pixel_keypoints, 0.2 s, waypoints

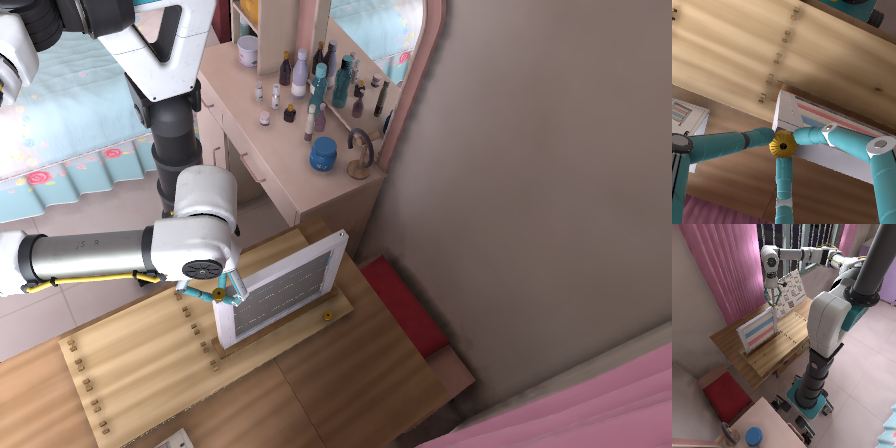R -213 127 840, -15 54 83, 89 -30 36, 18, tips 0 -16 199, 13 8 199, -13 8 199. Base. Camera 1109, 15 -54 -83

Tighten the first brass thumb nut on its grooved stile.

R379557500377606503389600496t500507499i491493497m506492497
